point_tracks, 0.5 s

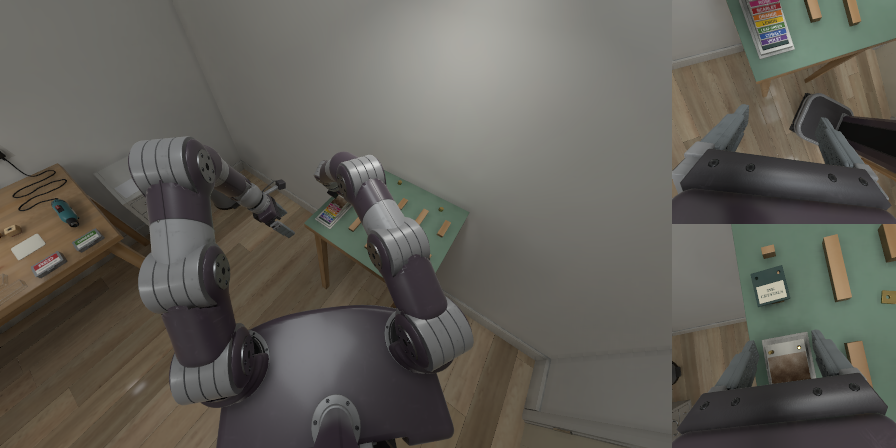R 37 -128 939, 32 17 93, 77 52 -36, 75. L -176 -4 788, 43 44 79, 38 70 -60, 94. Base. Camera 761, 0 -56 -83
0: (334.9, 182.7, 0.827)
1: (335.2, 187.3, 0.956)
2: (353.0, 197.9, 0.922)
10: (261.5, 204.6, 0.694)
11: (289.1, 233.8, 0.754)
12: (281.1, 211.0, 0.823)
base: (0.000, 0.000, 0.000)

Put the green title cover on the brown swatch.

0: (334.8, 174.1, 0.793)
1: (335.2, 180.0, 0.922)
2: (353.7, 190.8, 0.887)
10: (261.5, 204.6, 0.693)
11: (289.0, 233.8, 0.754)
12: (281.0, 211.0, 0.822)
